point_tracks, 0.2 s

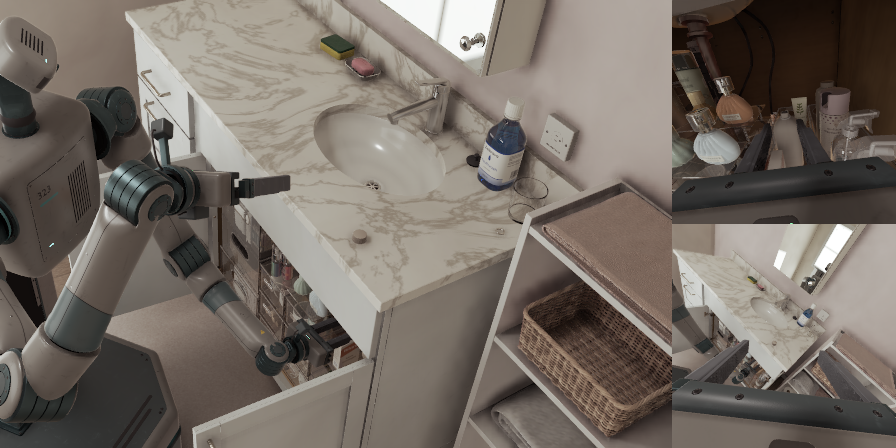R -144 -68 1266, 44 -11 89, 90 6 -43, 128. L 37 271 2106, 74 -21 64, 63 55 -55, 46. Camera 1950, 8 -75 -65
0: (200.6, 185.4, 1.159)
1: (206.2, 178.5, 1.298)
2: (285.3, 182.3, 1.234)
10: (314.5, 339.3, 2.030)
11: (356.9, 333.2, 2.088)
12: (340.9, 317.7, 2.124)

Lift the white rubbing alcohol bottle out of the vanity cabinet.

0: (200.5, 185.3, 1.159)
1: (206.1, 178.4, 1.298)
2: (285.2, 182.3, 1.234)
10: (327.7, 333.8, 2.059)
11: (369.1, 328.1, 2.117)
12: (353.2, 312.9, 2.153)
